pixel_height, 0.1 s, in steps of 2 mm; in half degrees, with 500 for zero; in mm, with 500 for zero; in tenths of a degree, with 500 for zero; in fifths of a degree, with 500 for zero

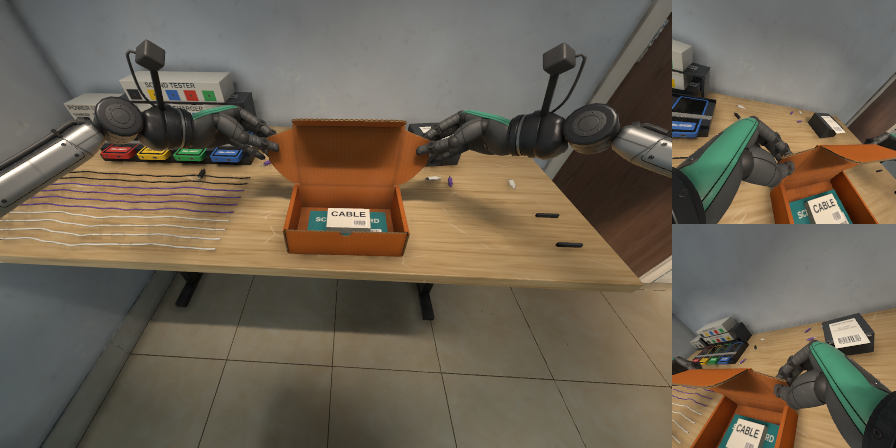R 159 239 436, -87 50 5, 6 1 100, 0, tips 16 39 125, 21 53 125, 4 53 126, -13 52 122, -27 52 109. L -117 238 448, 87 50 -3, -4 0 -100, 1, tips 15 -37 124, 21 -53 125, 4 -53 125, -13 -52 122, -28 -53 110. Base. Head 0 31. Camera 1196, 0 71 71, 100 0 0

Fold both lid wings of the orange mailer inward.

R422148478500516500500t502524488i499488495m500493496r501495498l500498500 L272144479500486500499t502477490i499511495m500504497r501504498l500501500 B500500500
